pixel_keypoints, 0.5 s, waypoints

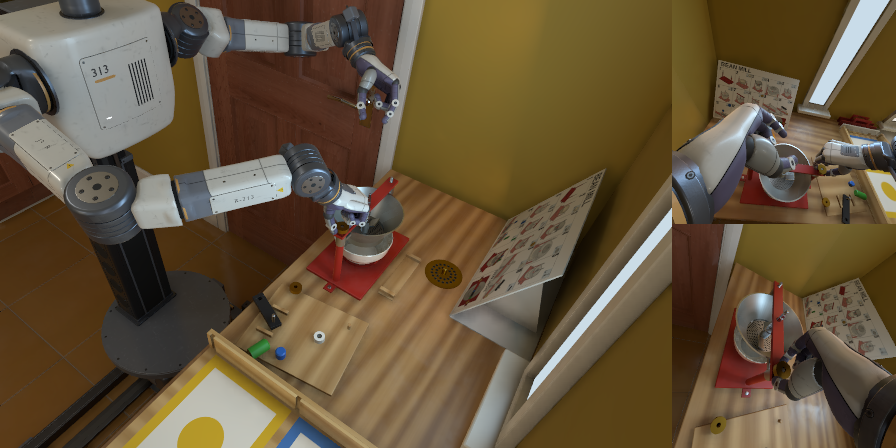R 12 4 954, -8 72 69, 83 -33 44, 12, tips 15 28 124, 15 65 125, 6 44 71, -10 40 63, -21 39 57. L 83 -233 949, -23 97 -11, -97 -22 13, 19, tips 15 -23 125, 15 -71 125, 7 -43 74, -10 -40 66, -21 -39 60. Base. Camera 1686, 8 -72 -69

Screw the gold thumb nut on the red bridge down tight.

R510437499500501506510503490t504532488i506470487m500500495r500500495l500500496 L549260500530336500545340501t500500500i500501500m500500500r500500499l500500499
